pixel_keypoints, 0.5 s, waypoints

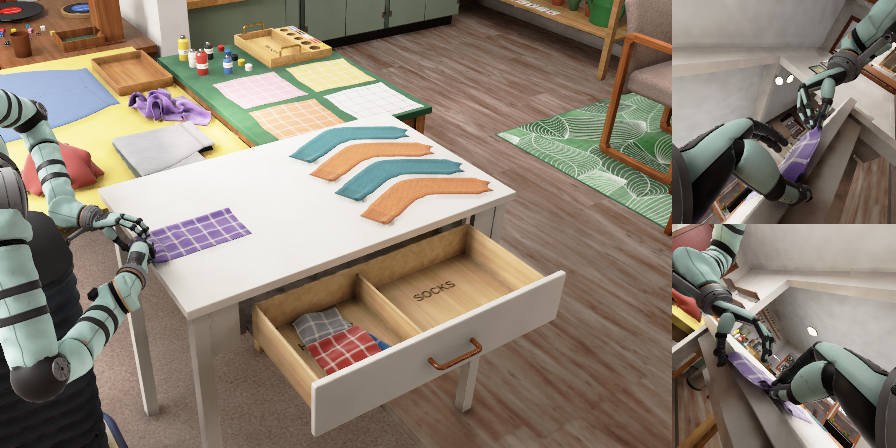R -429 75 1667, 9 13 99, 10 -99 12, 0, tips 11 33 105, 16 41 105, 4 41 106. L -475 45 1736, 72 68 17, -63 53 57, 57, tips 13 -4 105, 18 -74 105, 4 -74 105. Base. Camera 1853, 2 -84 -55

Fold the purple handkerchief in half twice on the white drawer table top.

R294542500312556500314539500t503521492i500489496m500493497 L261473500293534498305515502t500494500i500510500m500510500 B500500500
